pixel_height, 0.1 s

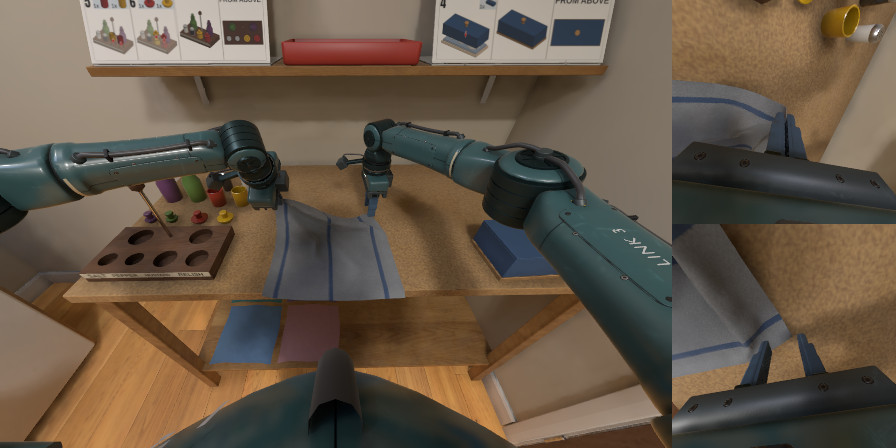R 98 390 518, -1 100 5, -8 -5 100, 37. L -143 316 451, 0 85 53, 0 -53 85, 2. Base. Head 0 41. Camera 470, 0 66 75, 100 0 0

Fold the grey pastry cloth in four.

R369206080500500500500 L276198154500500500498 B500500500 E501500
